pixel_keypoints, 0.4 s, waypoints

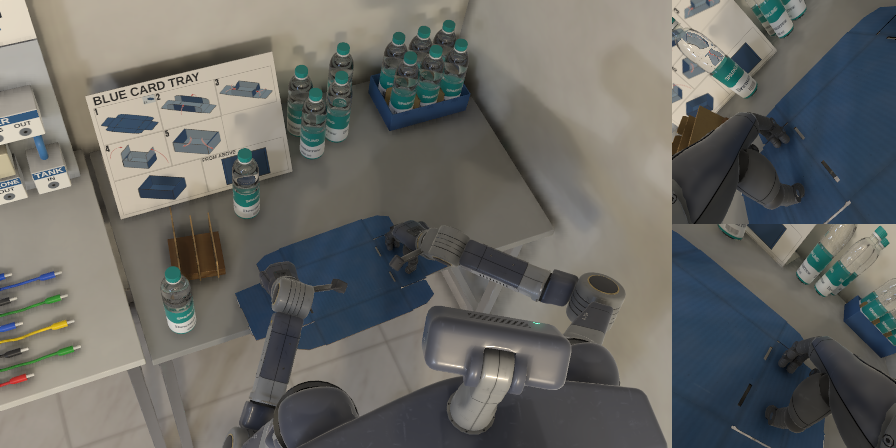R 148 75 1896, -7 54 84, -45 -77 46, 55, tips 14 13 124, 24 83 125, 6 83 125, -10 40 66, -21 39 60. L -108 156 1822, -7 54 84, 23 83 -51, 59, tips 16 -10 124, 24 -83 126, 7 -85 125, -10 -40 66, -21 -40 60. Base. Camera 1635, 7 -54 -84

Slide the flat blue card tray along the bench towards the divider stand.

R571503498573566497555524499t501495500i500500500m501500501r500500500l500500500 L451567502454628502447586500t498499500i500499500m500503500r500500500l500500500 B500500500
